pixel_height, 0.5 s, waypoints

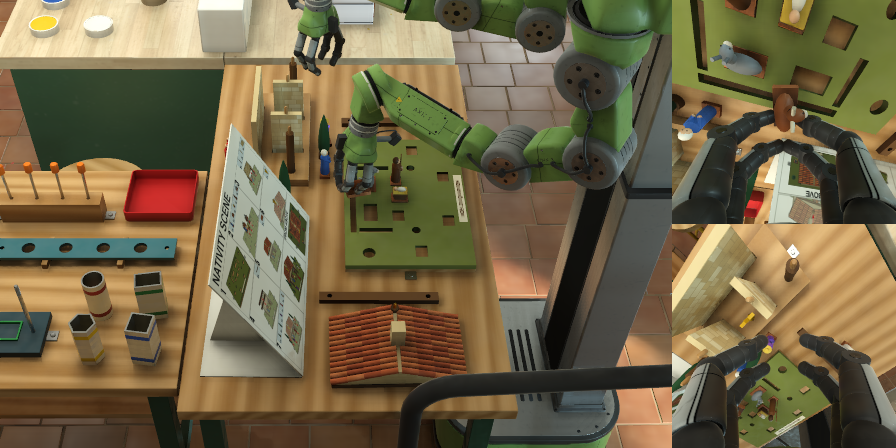R -31 1190 1688, 1 100 0, 67 -1 74, 34, tips 18 -25 147, 18 25 147, -18 24 147, -18 -25 146. L 34 1300 1395, -18 98 -5, 26 0 -96, 15, tips 18 15 146, 18 -16 146, -18 -6 143, -18 6 143. Base. Camera 1383, 0 71 70, 100 -1 0

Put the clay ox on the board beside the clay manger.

R319061193500500500501i500500500m500499499r500500500 L359193079500420500485t500487495i500520492m500508496r500492496 B500500500
